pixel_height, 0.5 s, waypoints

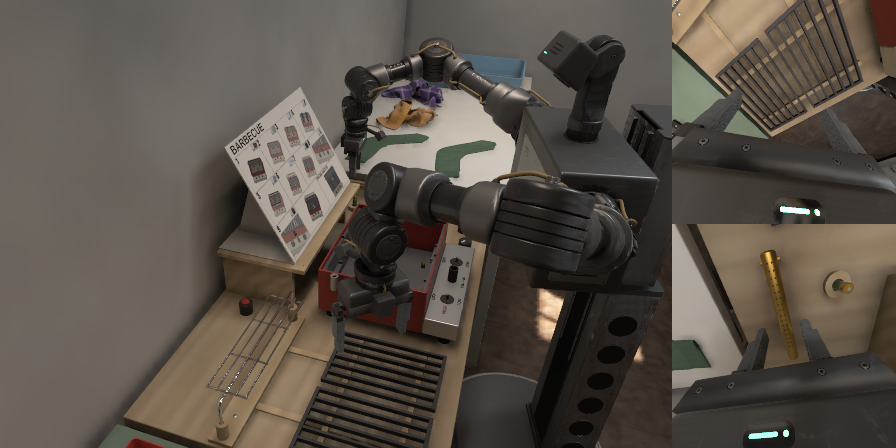R 73 771 1548, 0 100 0, -28 0 -96, 46. L 72 666 693, 0 100 0, 92 0 40, 110. Base. Camera 859, 1 53 85, 100 -2 0

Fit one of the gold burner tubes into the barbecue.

R353184032501500501500 L370333193 B500500500
